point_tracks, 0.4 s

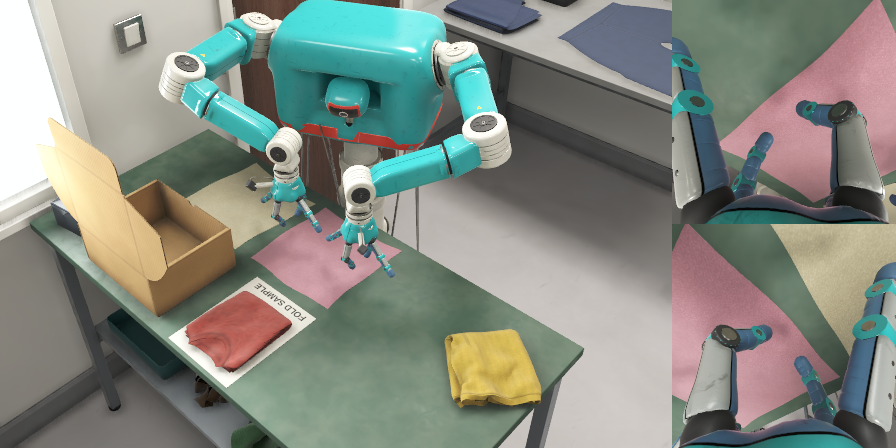R -114 -17 1896, 3 76 64, 66 -50 57, 36, tips 0 -24 123, 93 0 111, 0 25 123, -96 0 108. L 55 82 1771, 2 77 64, -67 49 -56, 36, tips 0 25 123, 94 0 110, 0 -25 123, -95 0 109. Base. Camera 1257, -3 -76 -64
0: (286.0, 177.8, 1.819)
1: (281.5, 221.9, 1.880)
2: (296.9, 210.9, 1.912)
3: (0.000, -0.024, 0.123)
4: (0.093, 0.000, 0.111)
5: (0.000, 0.025, 0.123)
6: (-0.096, 0.000, 0.108)
10: (358.3, 218.3, 1.694)
11: (350.6, 264.3, 1.755)
12: (366.3, 251.8, 1.786)
13: (0.000, 0.025, 0.123)
14: (0.094, 0.000, 0.110)
15: (0.000, -0.025, 0.123)
16: (-0.095, 0.000, 0.109)
base: (0.000, 0.000, 0.000)

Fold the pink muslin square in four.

0: (288.3, 183.3, 1.826)
1: (283.7, 226.8, 1.888)
2: (299.3, 216.1, 1.919)
4: (0.095, 0.000, 0.109)
5: (0.000, 0.024, 0.123)
6: (-0.097, 0.000, 0.109)
10: (358.6, 223.6, 1.703)
11: (350.8, 268.9, 1.765)
12: (366.8, 256.7, 1.796)
14: (0.097, 0.000, 0.108)
16: (-0.096, 0.000, 0.109)
